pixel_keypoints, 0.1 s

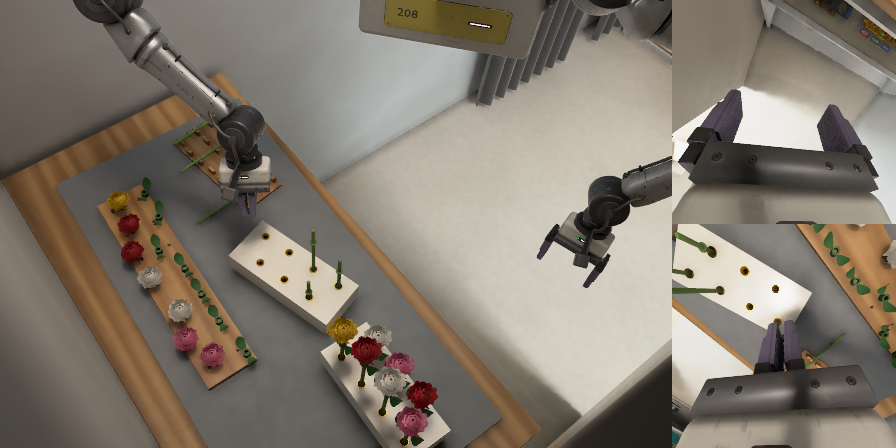R -176 -34 1334, 0 81 58, -100 1 -2, 6. L 470 83 1351, -23 73 65, -79 -53 31, 94. Base. Camera 2131, 2 -54 -84

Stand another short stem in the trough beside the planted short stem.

R413402495426486485416487485 L756495500 B500500500
